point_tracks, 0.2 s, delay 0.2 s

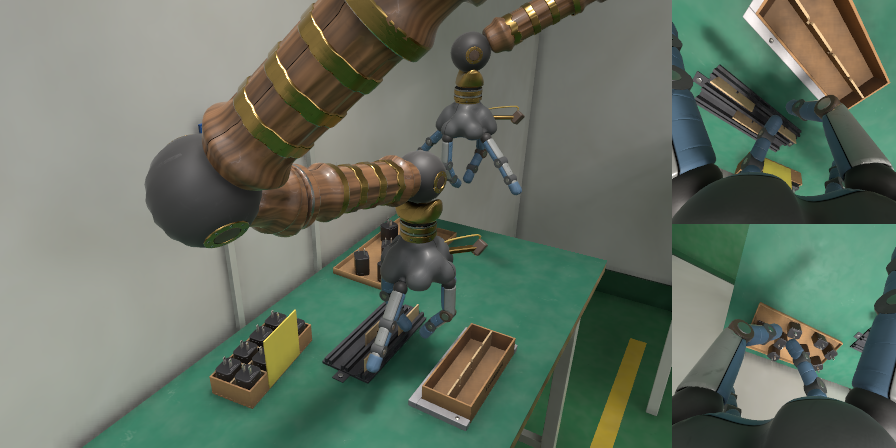R 292 -106 1277, 4 89 45, -80 30 -52, 15, tips 0 -17 179, 146 0 157, 0 17 179, -146 0 157. L 141 180 980, 4 90 44, 82 22 -53, 16, tips 0 18 178, 145 0 158, 0 -18 179, -143 0 160. Camera 682, -4 -89 -45
0: (464.8, 126.8, 1.224)
1: (466.6, 175.3, 1.286)
2: (456.2, 179.2, 1.268)
3: (0.000, -0.017, 0.179)
4: (0.146, 0.000, 0.157)
5: (0.000, 0.017, 0.179)
6: (-0.146, 0.000, 0.157)
10: (416.2, 266.1, 0.927)
11: (423.8, 327.7, 0.970)
12: (405.7, 321.2, 0.989)
13: (0.000, 0.018, 0.178)
14: (0.145, 0.000, 0.158)
15: (0.000, -0.018, 0.179)
16: (-0.143, 0.000, 0.160)

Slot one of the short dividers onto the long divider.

0: (465.0, 126.7, 1.223)
1: (466.8, 175.2, 1.286)
2: (456.4, 179.1, 1.268)
10: (373.4, 261.1, 0.968)
11: (382.4, 320.2, 1.012)
12: (365.8, 314.0, 1.032)
14: (0.146, 0.000, 0.158)
15: (0.000, -0.019, 0.179)
16: (-0.146, 0.000, 0.158)
